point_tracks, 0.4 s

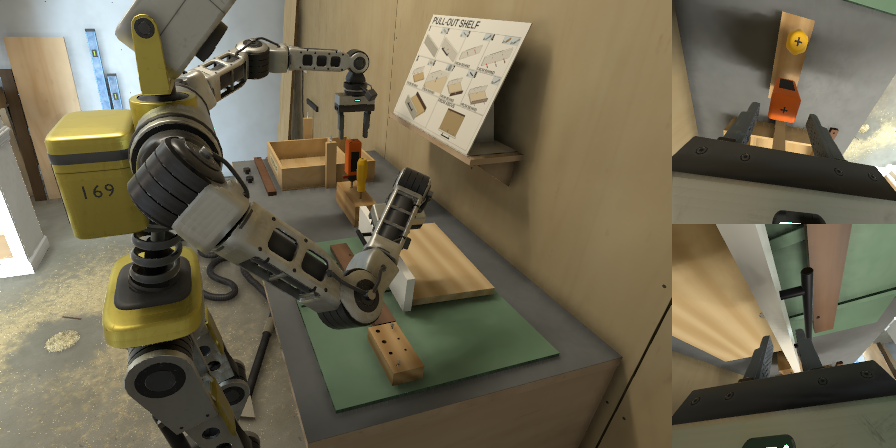R 120 34 995, -14 52 84, -97 9 -21, 33. L 53 -274 1277, -2 88 48, -96 11 -26, 66. Base. Camera 1431, 2 -88 -48
0: (398.8, 209.8, 0.894)
1: (395.9, 236.4, 1.001)
2: (374.8, 238.5, 0.990)
10: (354.0, 92.8, 1.220)
11: (338.8, 134.0, 1.266)
12: (365.5, 132.4, 1.288)
base: (0.000, 0.000, 0.000)

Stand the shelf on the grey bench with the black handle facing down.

0: (394.1, 219.8, 0.927)
1: (391.8, 244.4, 1.034)
2: (371.3, 246.6, 1.023)
